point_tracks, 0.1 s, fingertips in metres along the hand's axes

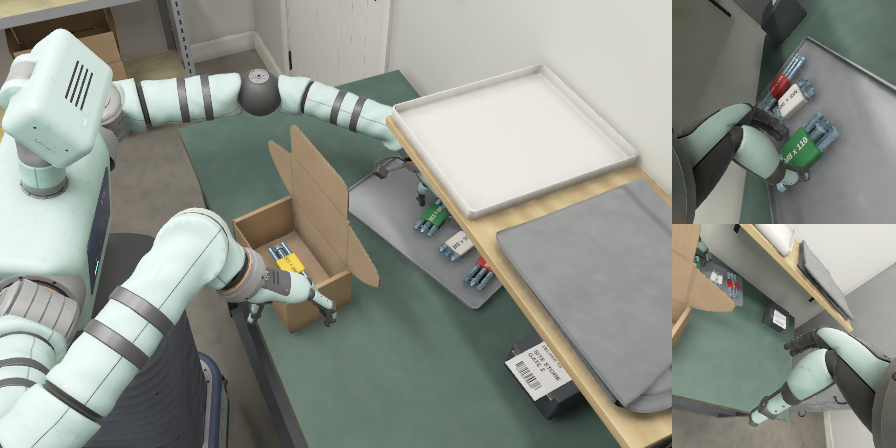R -61 123 830, -1 64 77, 100 -4 5, 81, tips 13 -10 103, 18 89 104, 3 90 105. L 208 -31 1305, 6 56 83, -81 -46 37, 50, tips 13 -8 104, 18 -70 105, 4 -70 105. Base. Camera 1856, 1 -64 -77
0: (284.4, 262.1, 0.737)
1: (250.9, 317.5, 0.827)
2: (326.8, 313.6, 0.832)
3 thumb: (0.013, -0.010, 0.103)
4 index: (0.018, 0.089, 0.104)
5 middle: (0.003, 0.090, 0.105)
10: (439.0, 172.3, 1.206)
11: (420.4, 200.6, 1.318)
12: (449.3, 215.7, 1.292)
13 thumb: (0.013, -0.008, 0.104)
14 index: (0.018, -0.070, 0.105)
15 middle: (0.004, -0.070, 0.105)
base: (0.000, 0.000, 0.000)

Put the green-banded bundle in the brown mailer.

0: (284.6, 262.1, 0.737)
1: (251.1, 317.5, 0.827)
2: (327.0, 313.6, 0.832)
10: (437.7, 177.5, 1.216)
11: (419.4, 205.2, 1.328)
12: (447.9, 220.2, 1.302)
